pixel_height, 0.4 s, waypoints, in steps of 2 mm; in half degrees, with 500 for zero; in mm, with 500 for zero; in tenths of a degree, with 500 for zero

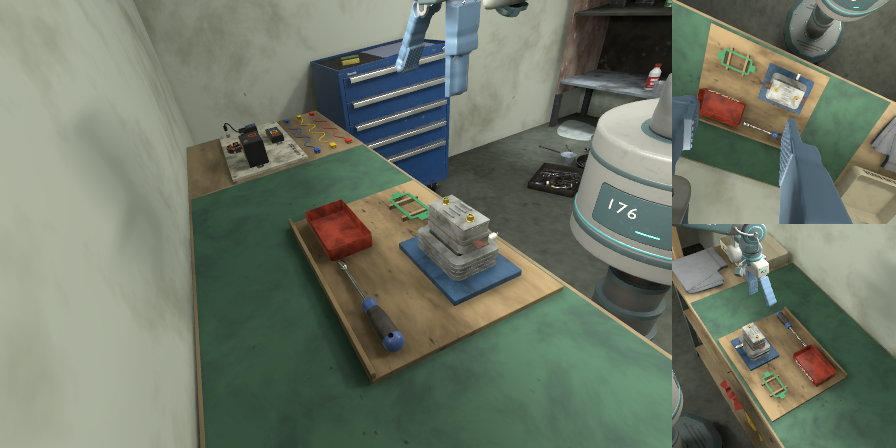R 139 134 479, 0 100 0, 46 0 -89, 90. Base. Camera 1317, -9 57 82, 99 16 0

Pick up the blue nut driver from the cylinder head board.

R436139560528461505460
